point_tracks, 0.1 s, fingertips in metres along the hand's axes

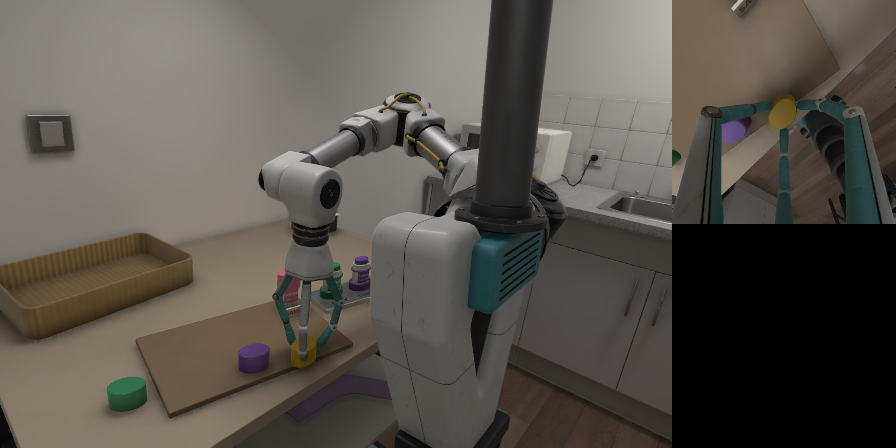R -55 219 758, -7 94 32, 85 22 -48, 46, tips 0 -29 200, 26 15 199, -26 15 199. Camera 497, 6 -95 -32
0: (307.3, 284.4, 0.719)
1: (289.9, 337.1, 0.774)
2: (319.6, 350.4, 0.742)
3 thumb: (0.000, -0.029, 0.200)
4 index: (0.026, 0.015, 0.199)
5 middle: (-0.026, 0.015, 0.199)

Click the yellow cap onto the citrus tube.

0: (307.5, 285.3, 0.719)
1: (291.5, 338.6, 0.773)
2: (318.1, 350.6, 0.744)
3 thumb: (0.000, -0.025, 0.200)
4 index: (0.023, 0.014, 0.199)
5 middle: (-0.023, 0.014, 0.199)
